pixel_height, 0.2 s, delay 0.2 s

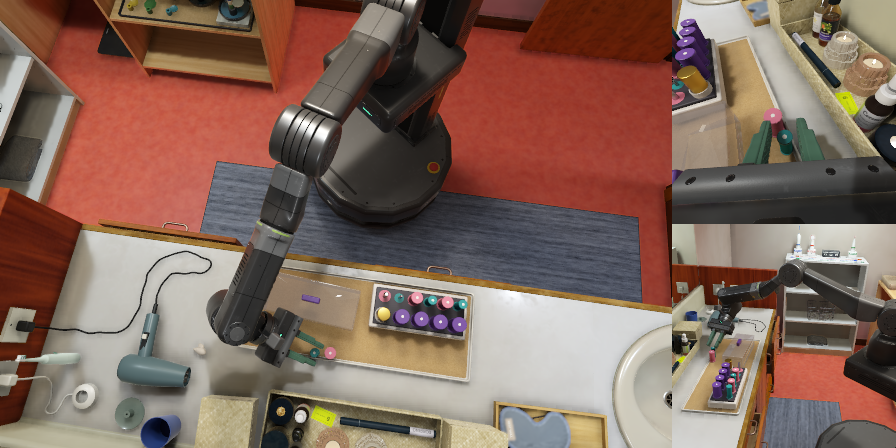R -54 1001 -13, 74 57 -35, -43 0 -90, 29. Camera 1073, 0 96 27, 100 0 0

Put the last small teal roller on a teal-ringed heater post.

R313352052501501500500
